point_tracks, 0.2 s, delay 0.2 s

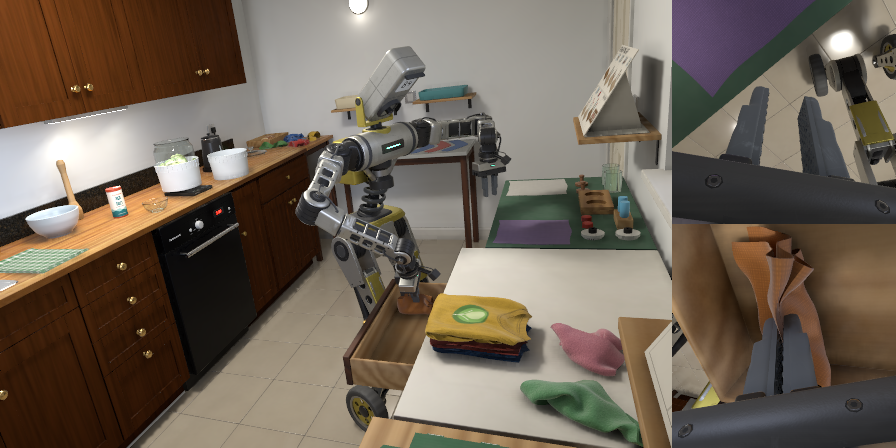R 251 230 1583, 28 72 63, -27 69 -67, 2. L 570 -116 1872, 13 94 31, -96 21 -21, 24. Base. Camera 1501, -14 -94 -31
0: (408.0, 271.0, 1.507)
1: (415.8, 293.5, 1.590)
2: (414.7, 299.2, 1.575)
10: (487.8, 159.8, 1.835)
11: (483.7, 192.7, 1.868)
12: (494.3, 190.4, 1.877)
base: (0.000, 0.000, 0.000)

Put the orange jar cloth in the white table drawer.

0: (406.5, 283.1, 1.489)
1: (415.1, 300.5, 1.582)
2: (414.2, 306.1, 1.571)
